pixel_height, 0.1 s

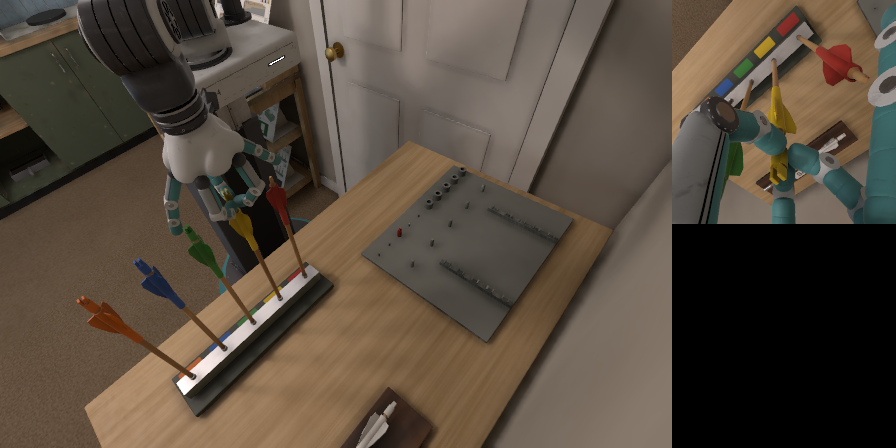R -197 363 362, 6 100 1, 64 -3 -76, 7, tips 0 -11 131, 99 -32 140, 6 9 132, -8 10 131, -89 -29 145. Base. Camera 718, -9 76 64, 99 11 0

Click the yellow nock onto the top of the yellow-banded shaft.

R233200360500500500493t500504497i501500500m499499499r504493495l500500500 B500500500
